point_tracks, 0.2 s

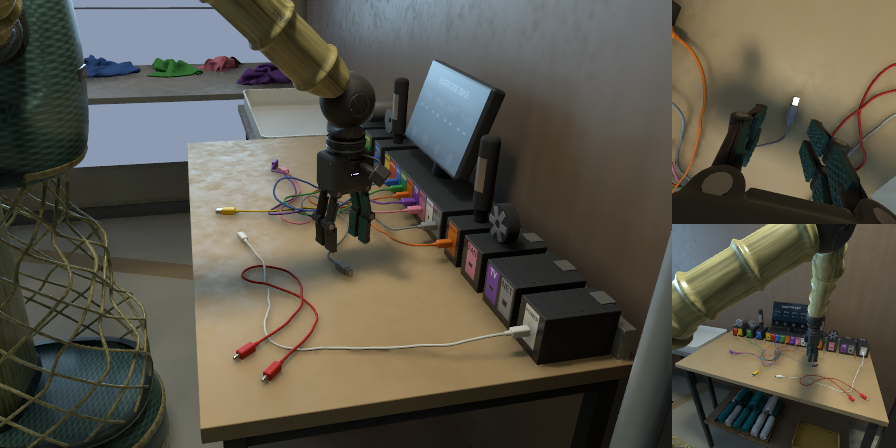R 12 16 1033, -2 90 43, -84 21 -50, 55. Base. Camera 523, 2 -90 -43
0: (344.1, 166.3, 0.982)
1: (359.9, 227.8, 1.052)
2: (323.4, 237.5, 1.014)
base: (0.000, 0.000, 0.000)

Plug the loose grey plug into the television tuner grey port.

0: (343.1, 169.2, 0.983)
1: (351.9, 232.2, 1.046)
2: (329.8, 238.3, 1.023)
base: (0.000, 0.000, 0.001)
